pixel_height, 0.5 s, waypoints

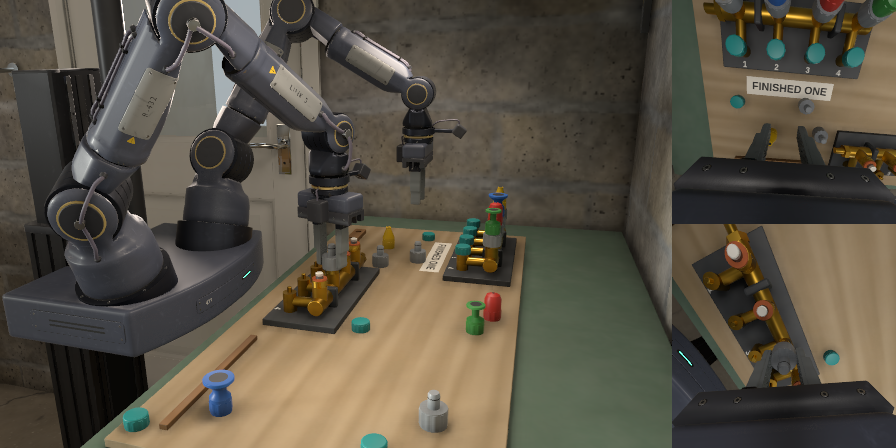R -17 345 988, 0 100 0, 80 0 -60, 33. L 173 302 1266, 0 100 0, -32 0 -95, 37. Base. Camera 447, -1 27 96, 100 3 0

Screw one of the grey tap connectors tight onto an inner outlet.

R331258100500636499491 L417196144500499500500 B500500500
